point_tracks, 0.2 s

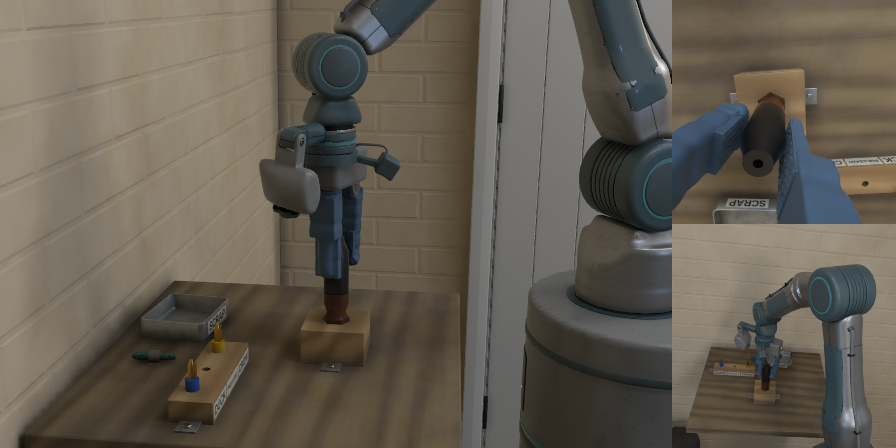R -7 53 1094, 0 97 25, -47 22 -85, 30. Camera 449, 0 -97 -25
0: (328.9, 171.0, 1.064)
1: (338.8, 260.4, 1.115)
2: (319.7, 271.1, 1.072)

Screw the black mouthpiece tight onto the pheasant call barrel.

0: (324.5, 170.2, 1.071)
1: (332.4, 263.1, 1.106)
2: (317.8, 265.6, 1.095)
